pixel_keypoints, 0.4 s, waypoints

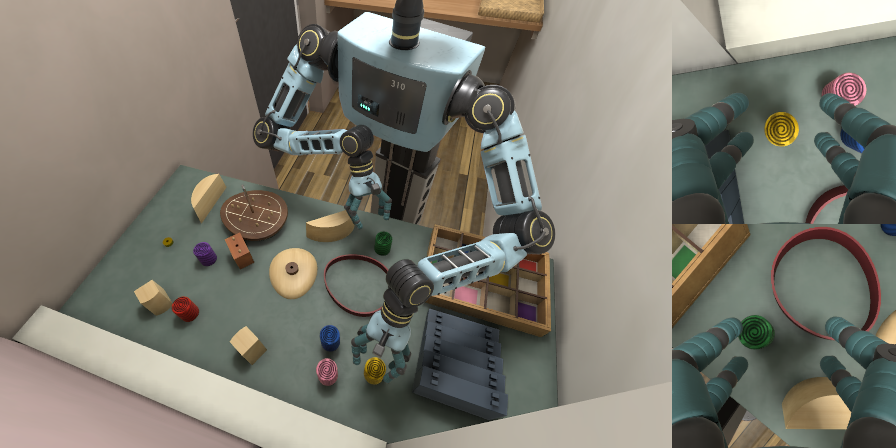R 97 -18 932, 20 87 44, -93 31 -19, 64, tips 19 -40 131, 19 40 131, -19 40 131, -19 -40 131. L 85 298 713, -23 86 46, -87 -39 30, 54, tips 19 35 131, 19 -35 131, -19 -35 131, -19 35 131. Base. Camera 1769, -3 -57 -82

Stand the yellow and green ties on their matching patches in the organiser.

R541447517562495521534513515t500498500i500501500m500501500r500498500 L553657555520698553555728549t500507500i500493500m500493500r500507500 B500500500
